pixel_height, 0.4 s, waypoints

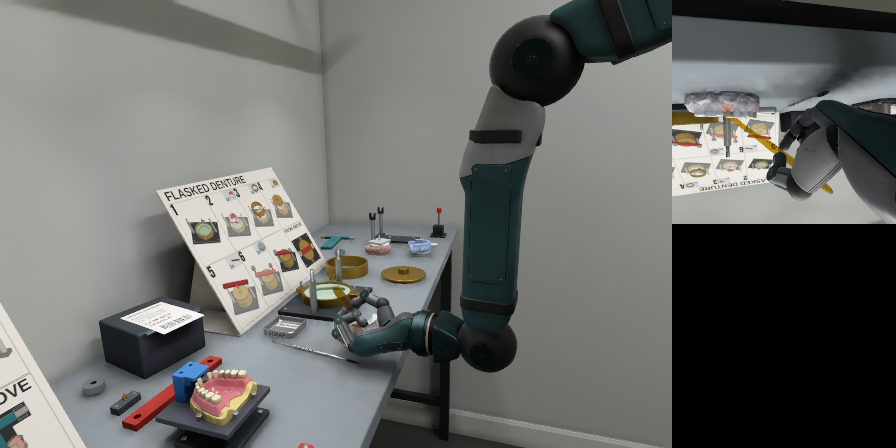R 1 287 681, -52 -41 75, -78 59 -22, 2, tips 19 34 106, 19 56 108, 7 45 62. Base. Camera 364, -1 22 98, 100 4 0

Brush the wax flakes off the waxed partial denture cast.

R343302077500500500499t499504499i502491494m500500500 B500500500
